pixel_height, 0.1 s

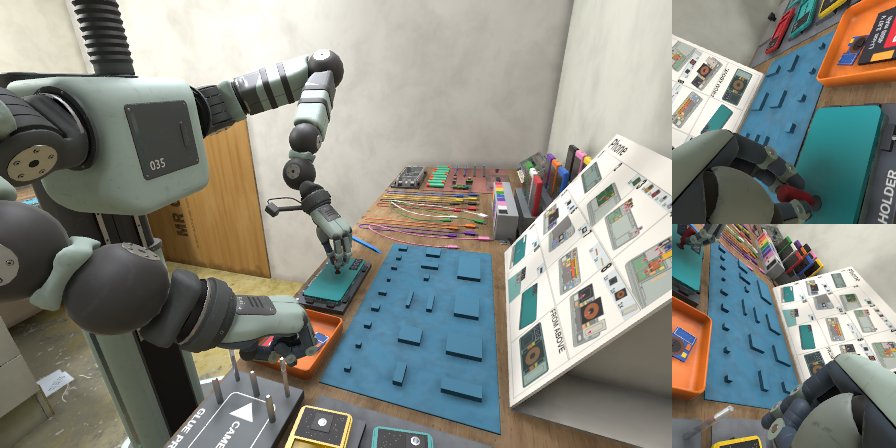R -69 287 296, 18 98 10, 87 -21 46, 0, tips 18 37 68, 15 39 104, 5 36 63, -9 34 56. L -20 333 611, 9 100 -1, -65 7 76, 5, tips 12 -30 105, 20 -48 105, 5 -47 105, -9 -36 47. Base. Camera 381, -2 38 93, 100 6 0

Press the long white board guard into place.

R291359094t500500500i500501500m500500500r500500501 L335261047500500500495t501491497i499505498m500504498r500500500 B500500500
